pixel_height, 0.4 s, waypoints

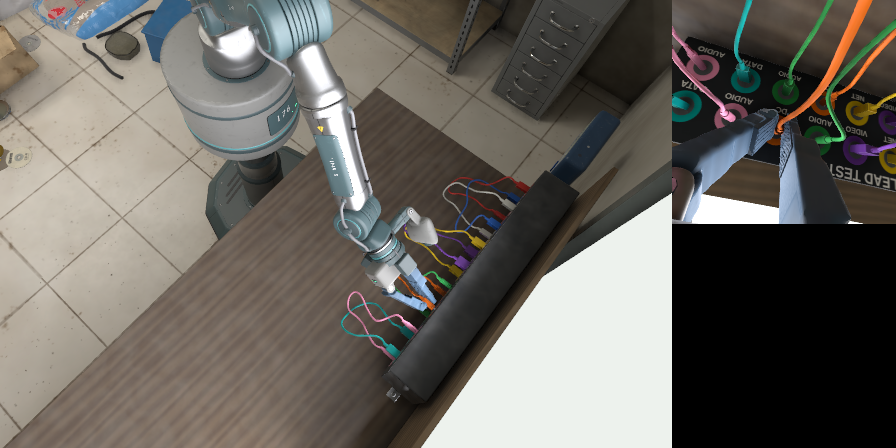R 205 964 228, 62 59 -52, 65 -1 76, 9. Base. Camera 1067, 1 92 38, 100 -1 0

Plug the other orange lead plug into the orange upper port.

R433304106500500501491 B500500500
